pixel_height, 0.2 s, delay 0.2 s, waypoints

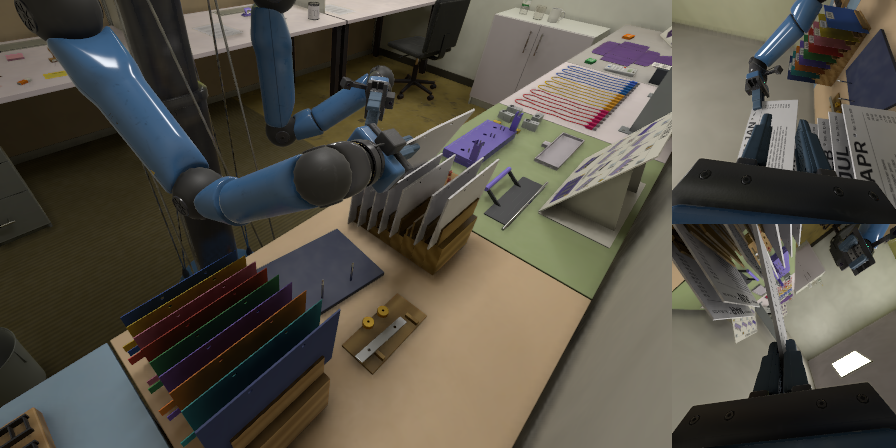R 139 318 538, 64 22 74, -63 -41 67, 8. L 105 386 792, -19 0 -98, 0 100 0, 32. Base. Camera 656, 3 68 73, 100 -5 0

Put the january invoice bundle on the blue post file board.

R382156330527503522492 L370118266500499500500 B500500500
